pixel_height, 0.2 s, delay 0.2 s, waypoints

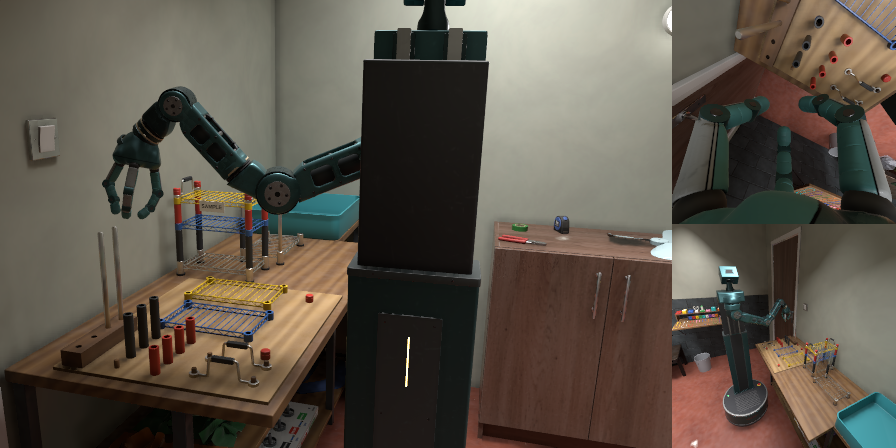R -422 272 1162, -17 97 -18, 94 11 -32, 41, tips 0 -29 153, 25 14 153, -25 14 152. Base. Camera 603, 0 24 97, 100 -2 0

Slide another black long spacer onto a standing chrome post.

R127239269508501492501t500500500i501500500m499501501 B500500500
